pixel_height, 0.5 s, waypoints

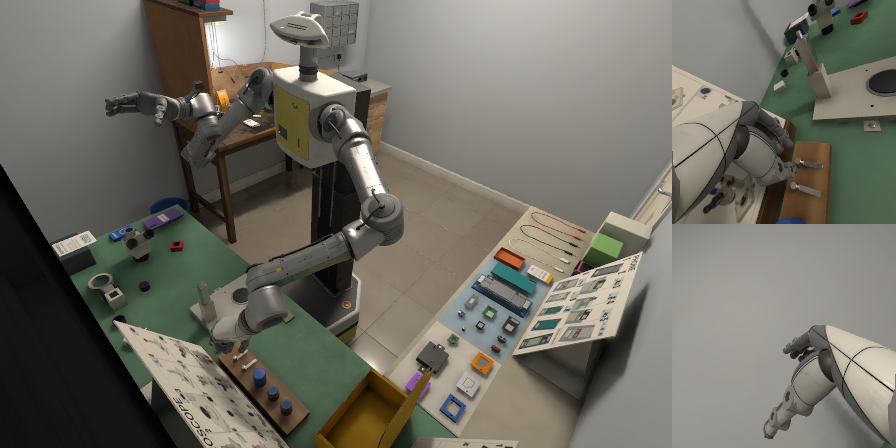R -509 401 933, -6 -4 -100, -96 -27 6, 104, tips 9 -10 133, 25 112 135, 7 113 135, -11 113 131. L -213 869 543, 1 100 0, 100 -1 -8, 23, tips 15 -31 134, 25 -69 136, 6 -70 135, -11 -44 71. Base. Camera 956, 4 62 78, 100 -7 0

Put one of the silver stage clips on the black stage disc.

R133111554500500500500 L234356041500502501499t500499500i500502500m500500501r500500500 B500500500
